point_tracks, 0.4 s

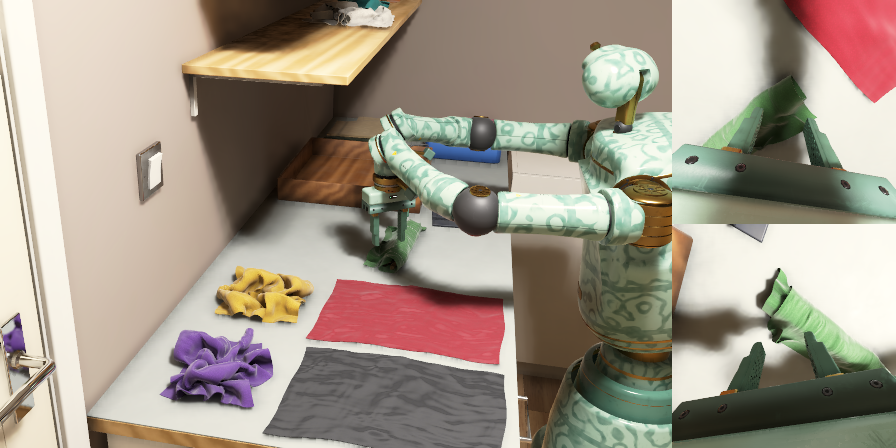R 152 -37 1799, 3 92 38, 54 31 -78, 51. L 119 31 1642, 3 93 38, -94 15 -31, 52. Base. Camera 740, 3 -92 -39
0: (396.3, 161.8, 1.753)
1: (387.5, 203.9, 1.827)
2: (404.8, 212.2, 1.772)
10: (387.6, 186.7, 1.596)
11: (372.8, 239.2, 1.630)
12: (402.0, 234.1, 1.653)
base: (0.000, 0.000, 0.000)

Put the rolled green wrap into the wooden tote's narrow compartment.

0: (401.2, 162.7, 1.749)
1: (387.8, 205.5, 1.818)
2: (412.3, 212.5, 1.773)
10: (392.7, 185.8, 1.603)
11: (374.7, 236.1, 1.646)
12: (407.9, 234.9, 1.651)
